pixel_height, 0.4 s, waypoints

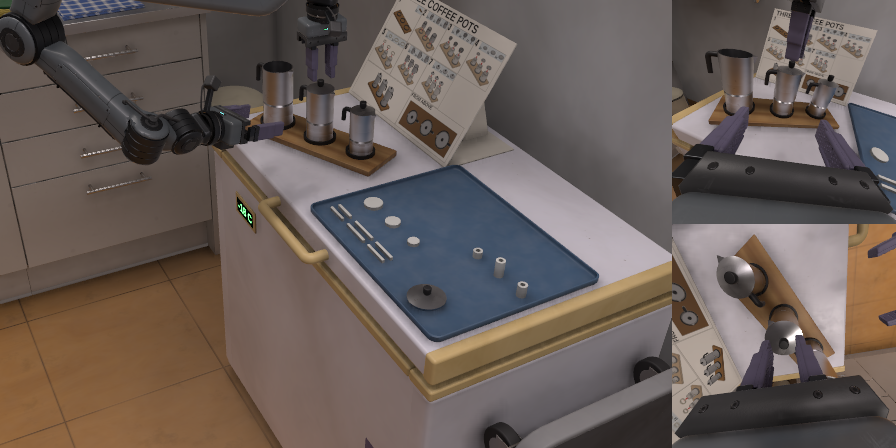R -10 773 1699, 0 100 0, -88 0 -47, 33. L -133 831 1584, 68 23 70, 72 0 -70, 94. Base. Camera 951, 2 57 82, 100 -3 0

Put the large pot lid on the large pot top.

R335082195500500500503 L260119120
